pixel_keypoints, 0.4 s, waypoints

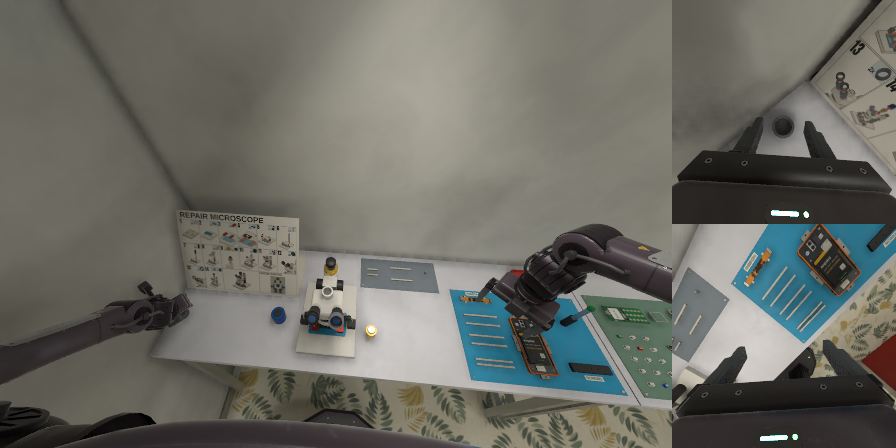R 426 231 622, 2 67 74, 65 56 -51, 110. L -526 282 805, -34 27 90, 77 -48 43, 58. Base. Head 5 48. Camera 837, 0 -67 -74

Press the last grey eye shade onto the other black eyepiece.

R691601500640606500691663500 L333631513 B500500500
